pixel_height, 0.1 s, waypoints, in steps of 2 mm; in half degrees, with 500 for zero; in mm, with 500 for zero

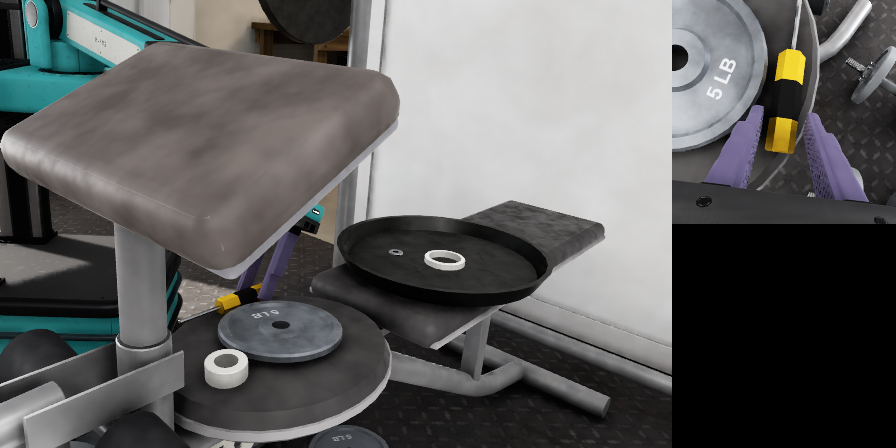R -105 434 903, -29 87 -41, -75 6 66, 41. Camera 959, 2 33 95, 100 -7 0

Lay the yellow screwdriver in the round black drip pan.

R254288263500499500460
